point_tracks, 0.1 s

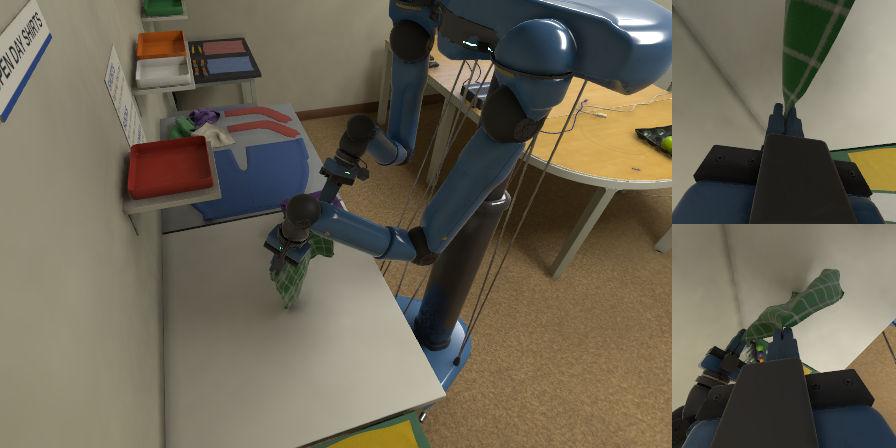R -33 -59 1091, -44 85 30, 64 6 77, 2. L -149 110 994, -36 62 70, 84 55 -6, 6. Base. Camera 1023, 3 -73 -68
0: (342.5, 163.3, 1.055)
1: (320.5, 201.4, 1.082)
2: (325.8, 202.2, 1.099)
10: (289.1, 238.7, 0.910)
11: (280.4, 269.4, 0.994)
12: (271.9, 263.7, 0.995)
base: (0.000, 0.000, 0.000)

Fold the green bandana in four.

0: (349.1, 166.8, 1.055)
1: (327.6, 205.1, 1.082)
2: (332.5, 206.0, 1.097)
10: (287.7, 233.8, 0.913)
11: (276.9, 265.4, 0.993)
12: (271.1, 260.4, 0.996)
